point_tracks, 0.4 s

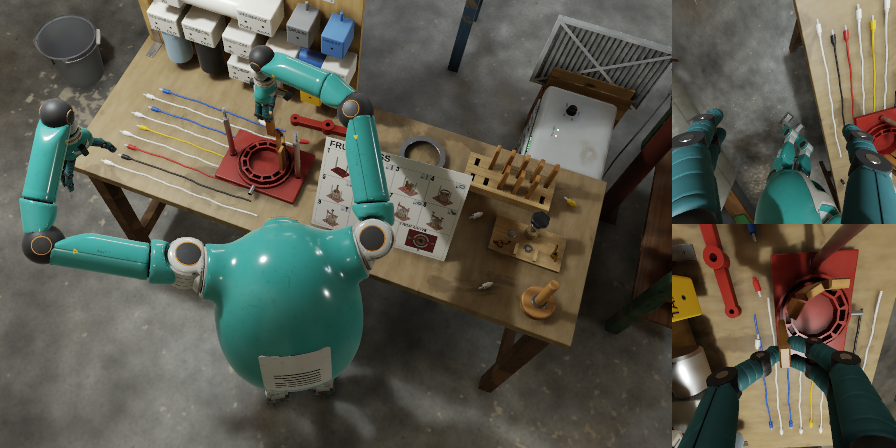R -201 -332 1905, -2 45 89, -36 83 -43, 6, tips 0 -11 145, 12 12 146, -12 12 146. L -646 -151 1677, -3 43 90, 66 -67 34, 126, tips 0 75 145, 12 -74 147, -12 -74 147. Base. Camera 1771, 3 -44 -90
0: (264.5, 85.7, 1.798)
1: (269.4, 108.3, 1.911)
2: (265.9, 114.8, 1.900)
3: (0.000, -0.011, 0.145)
4: (0.012, 0.012, 0.146)
5: (-0.012, 0.012, 0.146)
10: (73.0, 140.4, 1.568)
11: (110.5, 147.6, 1.701)
12: (66.5, 183.4, 1.652)
13: (0.000, 0.075, 0.145)
14: (0.012, -0.074, 0.147)
15: (-0.012, -0.074, 0.147)
base: (0.000, 0.000, 0.000)

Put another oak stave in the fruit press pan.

0: (261.7, 93.5, 1.801)
1: (266.2, 116.3, 1.913)
2: (263.5, 121.4, 1.904)
3: (0.000, 0.015, 0.129)
4: (0.012, -0.010, 0.136)
5: (-0.012, -0.010, 0.135)
10: (73.3, 140.3, 1.568)
11: (110.7, 147.6, 1.701)
12: (66.7, 183.3, 1.652)
